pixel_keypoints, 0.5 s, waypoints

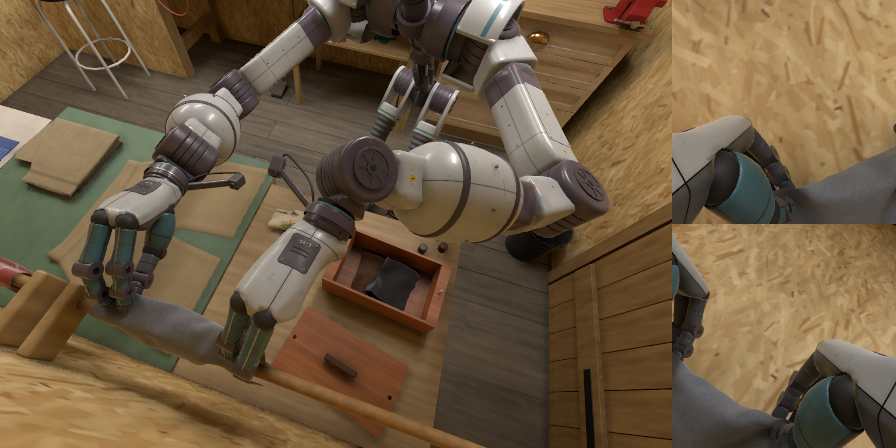R -277 92 418, -12 99 -7, -11 -8 -99, 0, tips 22 47 152, 30 67 154, 6 68 154. L -110 149 385, -40 82 40, 23 -34 91, 1, tips 22 -50 152, 30 -70 154, 6 -72 154. Camera 1690, 2 -48 -88

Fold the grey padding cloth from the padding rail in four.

R305469500297601505284604495t501509497i500494498m500497499 L441569500412674495406688506t500492497i499506498m500502499
